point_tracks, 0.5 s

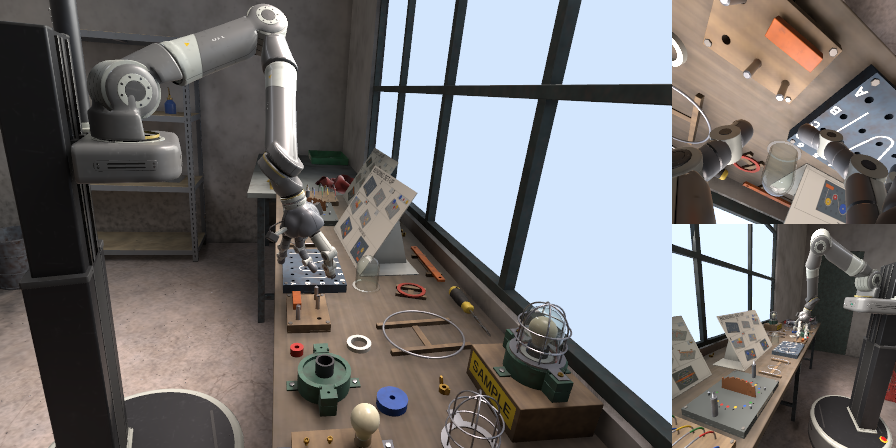R -45 109 1001, 29 88 37, -64 -10 76, 47, tips 0 -45 176, 30 125 157, 0 25 178, -30 124 157. Base. Camera 531, 6 -95 -32
0: (302.0, 224.1, 0.957)
1: (325.3, 268.1, 0.976)
2: (309.4, 263.2, 1.027)
3: (0.000, -0.045, 0.176)
4: (0.030, 0.125, 0.157)
5: (0.000, 0.025, 0.178)
6: (-0.030, 0.124, 0.157)
base: (0.000, 0.000, 0.000)

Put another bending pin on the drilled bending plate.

0: (304.0, 237.4, 0.862)
1: (308.4, 288.9, 0.892)
2: (296.9, 281.3, 0.920)
3: (0.000, -0.027, 0.176)
4: (0.030, 0.124, 0.157)
5: (0.000, 0.019, 0.178)
6: (-0.030, 0.125, 0.157)
